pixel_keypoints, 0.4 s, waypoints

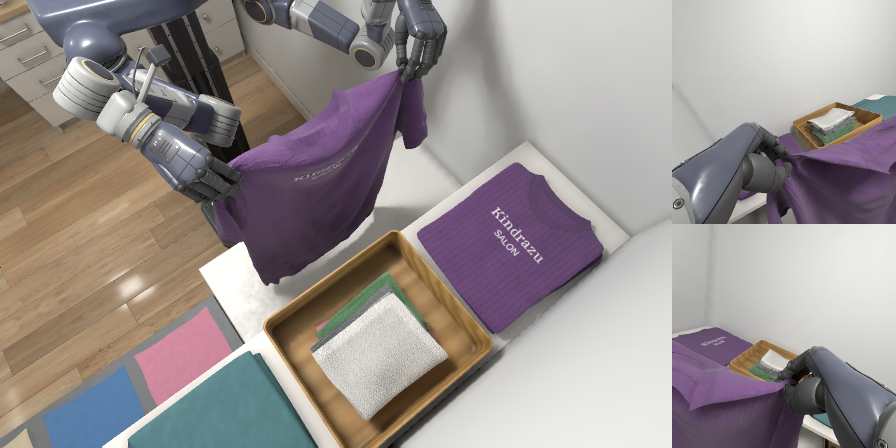R -176 -78 687, 49 31 81, 61 54 -58, 0, tips 13 56 117, 23 58 126, 3 60 127, -13 51 122, -28 52 109. L 128 -284 768, -16 75 64, -48 -62 62, 0, tips 17 -47 121, 21 -59 126, 4 -55 124, -12 -52 122, -28 -54 110. Base. Camera 1286, 0 -37 -93

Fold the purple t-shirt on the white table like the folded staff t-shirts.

R331361500388411499393419499t506519487i496476489m501486493r500500500l500500500 L579154500559258499566263498t501486493i499516494m500504498r500499500l500500500 B423506498
